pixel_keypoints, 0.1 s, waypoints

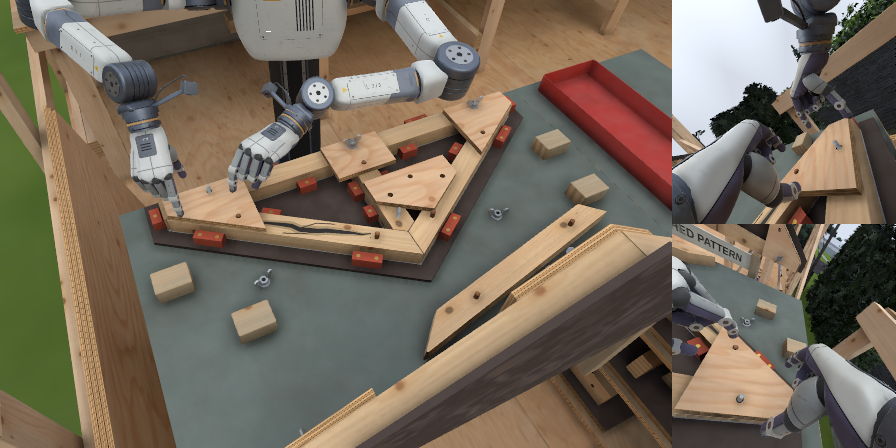R -310 -65 954, 16 57 81, 14 79 -59, 59, tips 15 -4 125, 15 97 125, 6 44 74, -10 40 66, -22 39 59. L -181 -79 955, -37 84 39, 52 -16 84, 32, tips 15 -14 125, 15 -79 125, 6 -44 74, -10 -40 66, -21 -39 60. Camera 817, 1 -60 -80

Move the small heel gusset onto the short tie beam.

R321405525349441523348488521t500499500i500501500m500500500r500500500l500500498 L430379531418456526404459532t500500500i500500500m500500500r500500500l501499500
